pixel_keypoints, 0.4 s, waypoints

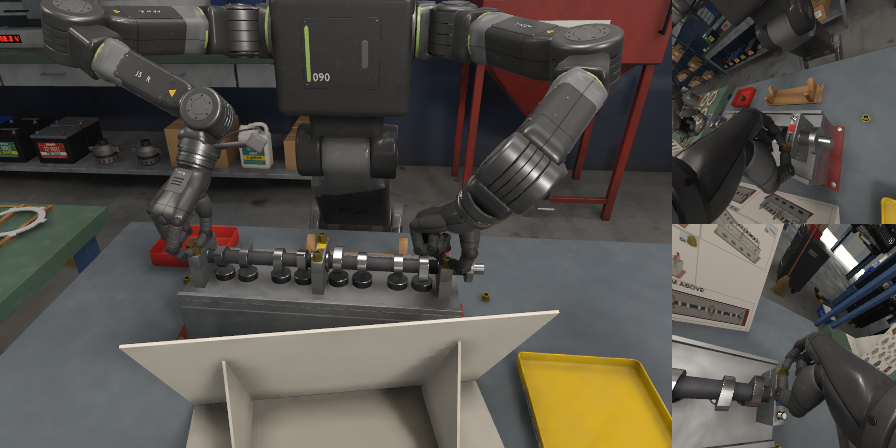R -226 48 770, 3 86 50, -45 46 -77, 2, tips 17 34 106, 19 58 108, 6 45 63, -10 43 55, -22 42 51. L 162 65 724, 2 86 50, 55 41 -73, 2, tips 18 -34 106, 18 -57 108, 7 -45 63, -10 -43 56, -22 -42 51. Base. Camera 582, -2 -86 -50

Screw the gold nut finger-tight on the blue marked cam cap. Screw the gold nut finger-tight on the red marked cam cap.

R344442502365540497353545510t502518490i504482488m500499500r500500500l500500500 L615456501608568502605558500t502483490i504517488m500500500r500500500l500500500 B500500500
